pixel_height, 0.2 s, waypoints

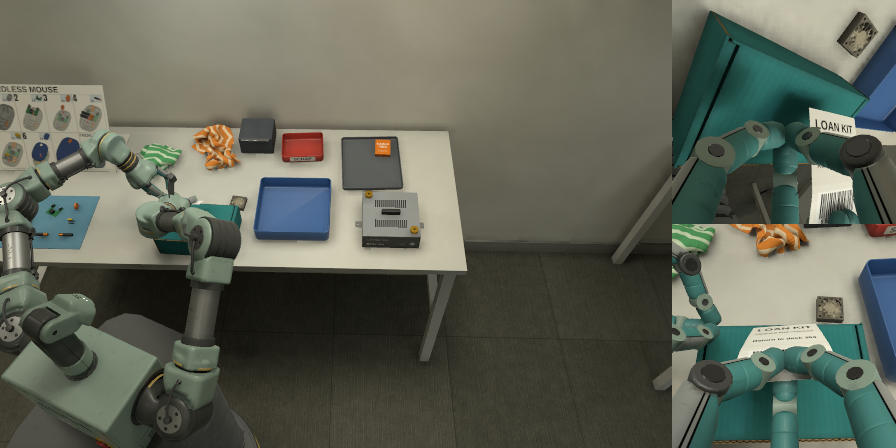R -449 1216 997, 7 65 76, 83 38 -41, 0, tips 0 -6 147, 7 3 146, -7 5 146. L -526 1257 1060, 50 87 -4, 50 -25 83, 0, tips 0 9 147, 6 -3 147, -7 -3 147. Base. Camera 1413, -1 80 60, 100 1 0

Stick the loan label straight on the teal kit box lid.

R189210160500500500500t500507496i493497496m507495496 L169198143t500497498i496503497m505504497 B500500500
